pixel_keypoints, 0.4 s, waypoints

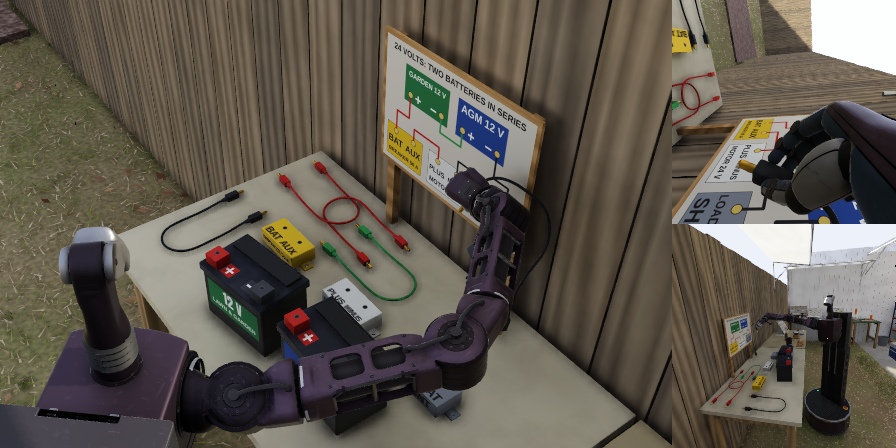R 241 -46 1533, 28 9 96, -74 -62 27, 11, tips 13 27 104, 20 52 105, 4 51 105, -9 36 47, -18 35 43. Base. Camera 2115, 0 -76 -65

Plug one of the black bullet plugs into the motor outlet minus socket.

R608453464630456465620449464t501522491i498489496m500489495r500500500l500500500 B500500500
